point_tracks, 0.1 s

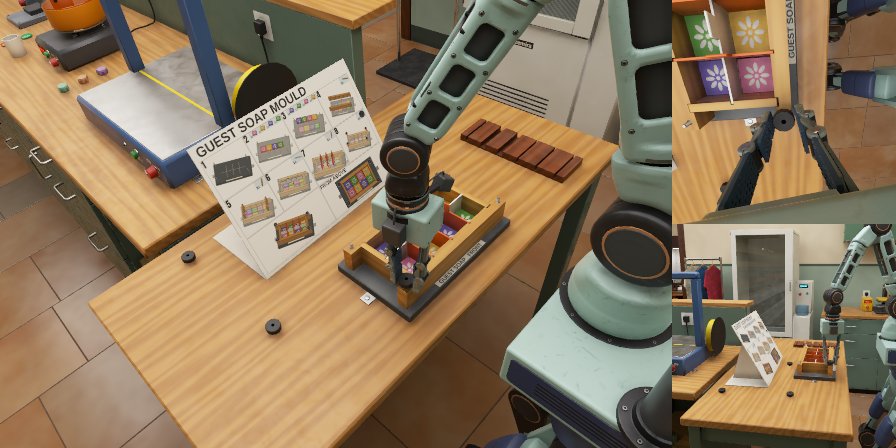R 125 91 857, 10 70 70, 81 35 -46, 31. Base. Camera 774, -10 -70 -70
0: (406.3, 227.2, 0.773)
1: (393.7, 269.4, 0.869)
2: (419.2, 280.9, 0.846)
base: (0.000, 0.000, 0.000)

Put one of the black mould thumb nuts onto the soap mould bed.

0: (406.8, 227.2, 0.774)
1: (390.5, 273.8, 0.864)
2: (423.5, 276.3, 0.852)
